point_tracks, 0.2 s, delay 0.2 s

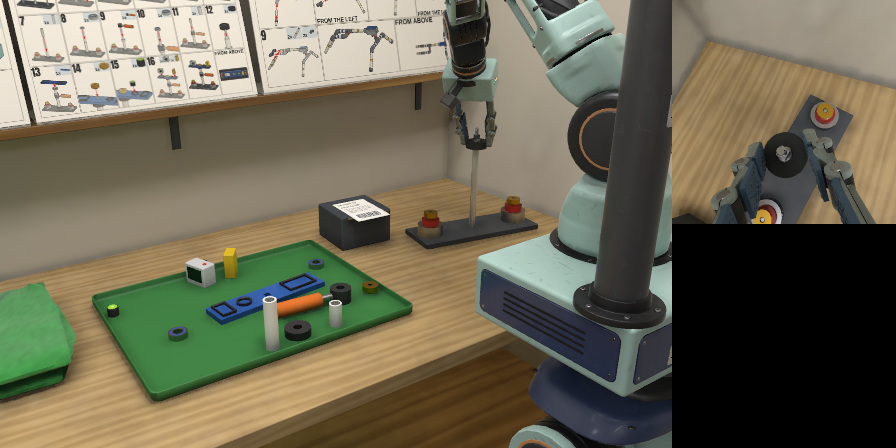R 296 -187 1408, 24 61 76, 91 13 -39, 40. Base. Camera 568, -2 -93 -36
0: (470.9, 90.8, 1.317)
1: (461.6, 132.9, 1.420)
2: (489.9, 135.0, 1.397)
base: (0.000, 0.000, 0.000)

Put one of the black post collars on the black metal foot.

0: (469.6, 123.3, 1.340)
1: (462.5, 162.6, 1.441)
2: (486.1, 164.8, 1.422)
